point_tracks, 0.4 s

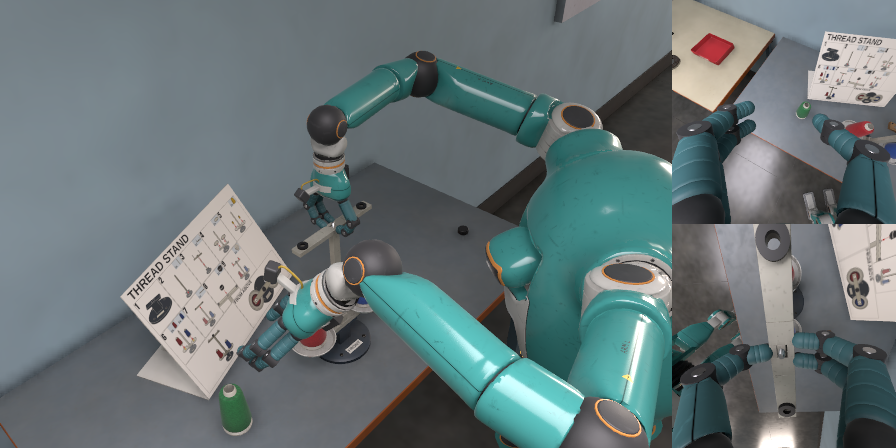R -6 12 1227, 5 81 58, -71 -38 59, 18, tips 0 -20 129, 12 16 130, -12 16 130. L -105 159 876, -64 44 63, 32 -59 74, 64, tips 0 41 145, 12 -40 147, -12 -40 147. Base. Camera 1088, -5 -79 -61
0: (329.2, 178.2, 1.157)
1: (339.0, 232.5, 1.216)
2: (325.5, 225.1, 1.238)
3: (0.000, -0.020, 0.129)
4: (0.012, 0.016, 0.130)
5: (-0.012, 0.016, 0.130)
10: (313.2, 302.7, 0.800)
11: (273.7, 312.4, 0.907)
12: (250.1, 354.6, 0.845)
13: (0.000, 0.041, 0.145)
14: (0.012, -0.040, 0.147)
15: (-0.012, -0.040, 0.147)
base: (0.000, 0.000, 0.000)

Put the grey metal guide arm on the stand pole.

0: (329.1, 178.7, 1.158)
1: (340.2, 233.5, 1.215)
2: (324.5, 224.9, 1.241)
3: (0.000, -0.024, 0.129)
4: (0.012, 0.019, 0.130)
5: (-0.012, 0.020, 0.130)
10: (313.0, 302.5, 0.800)
11: (273.6, 312.2, 0.907)
12: (249.9, 354.3, 0.845)
15: (-0.012, -0.041, 0.147)
